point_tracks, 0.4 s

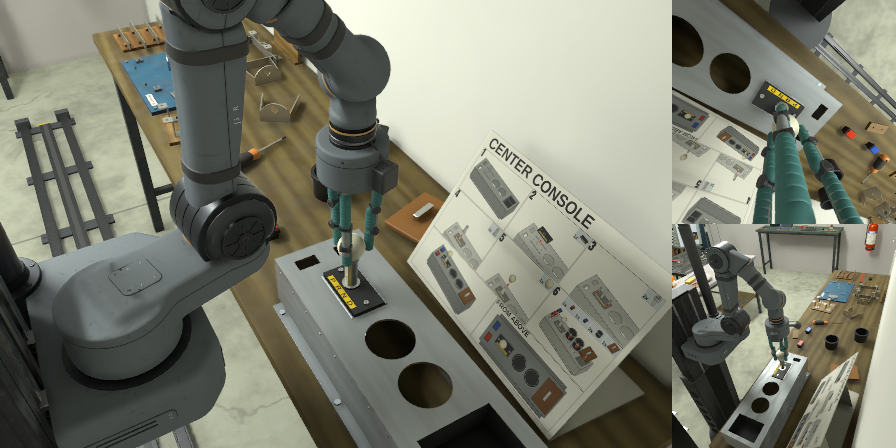R 24 33 938, 1 76 65, -96 18 -20, 40. Base. Camera 831, -1 -76 -65
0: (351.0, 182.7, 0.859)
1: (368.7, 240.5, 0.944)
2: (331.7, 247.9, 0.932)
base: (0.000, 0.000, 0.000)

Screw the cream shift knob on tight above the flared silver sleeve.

0: (351.0, 182.7, 0.859)
1: (372.0, 249.5, 0.928)
2: (329.3, 239.0, 0.947)
